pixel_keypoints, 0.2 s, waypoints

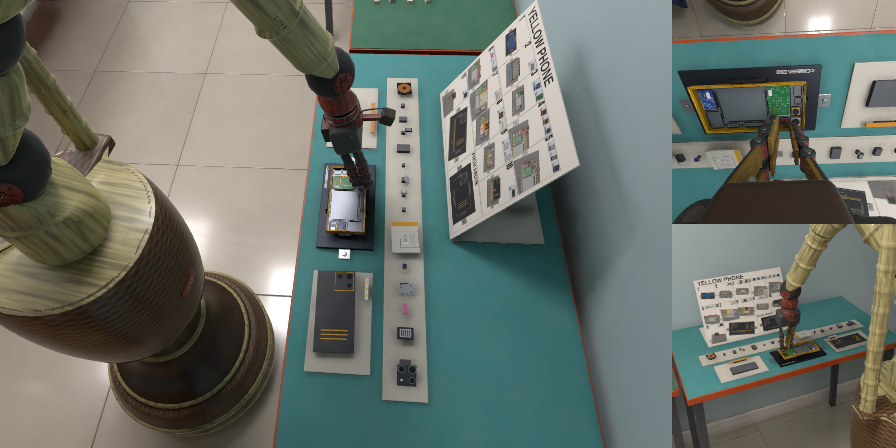R 55 -108 965, 23 50 83, 7 -86 50, 17. Base. Camera 835, -3 -50 -86

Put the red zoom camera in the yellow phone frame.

R518365498523436494525416497 B501500500
